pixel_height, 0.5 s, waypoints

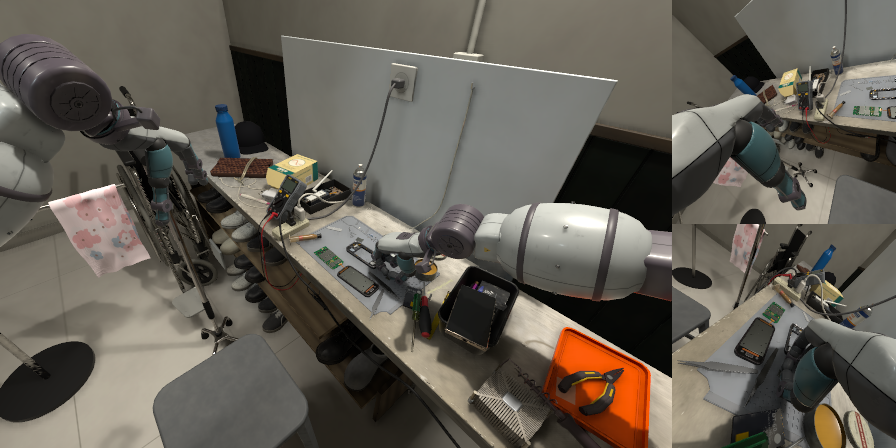R 140 573 534, -3 100 4, -65 -5 76, 0, tips 24 50 132, 27 67 136, 9 54 86. L -299 300 491, 0 100 0, -8 0 -100, 119, tips 22 14 152, 30 -130 154, 6 -130 154. Camera 575, 0 60 80, 100 0 0

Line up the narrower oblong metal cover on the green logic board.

R389276000500500500500t500500500i500498499m500500500 L181194275
